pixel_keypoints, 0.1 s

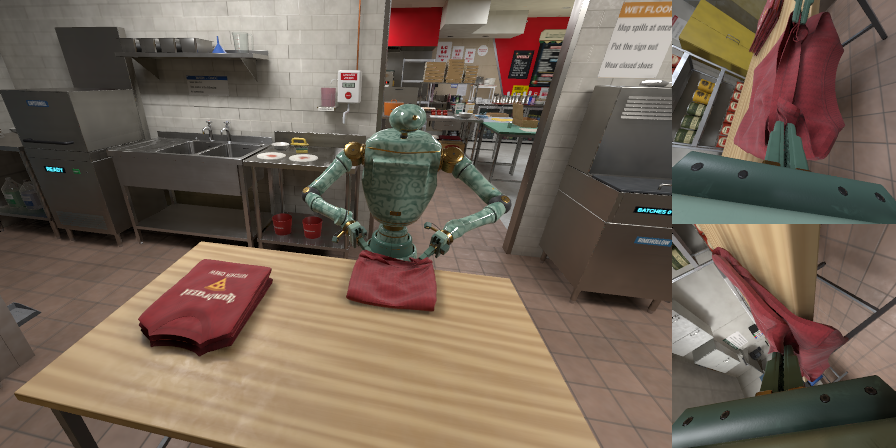R 130 111 1229, 47 66 -58, 7 63 77, 3. L 340 136 1194, -75 55 -37, 9 63 77, 3. Base. Camera 1467, 2 -90 -43

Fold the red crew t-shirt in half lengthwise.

R516508507530535502530542512 L603524506584553510586546502 B500500500
